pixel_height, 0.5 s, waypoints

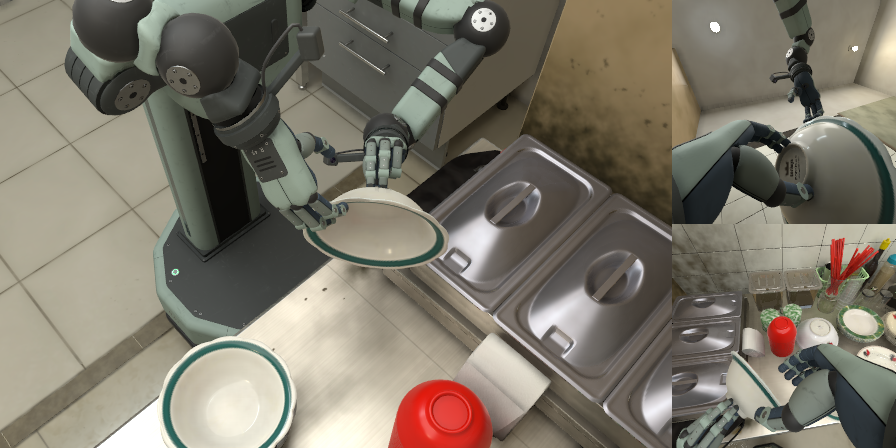R -1 516 423, 50 72 48, 17 46 -87, 49, tips 13 8 104, 17 70 105, 3 70 105, -11 71 103. L 56 634 495, -8 9 -99, 2 100 9, 52, tips 12 -7 105, 20 -71 106, 5 -73 105, -8 -37 47. Camera 884, 1 82 58, 100 -1 0

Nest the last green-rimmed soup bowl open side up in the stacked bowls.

R330180368500500500499t500501500i500500500m500500500r500500500 L373194252500500500486t501472495i499512499m500514498r500500500
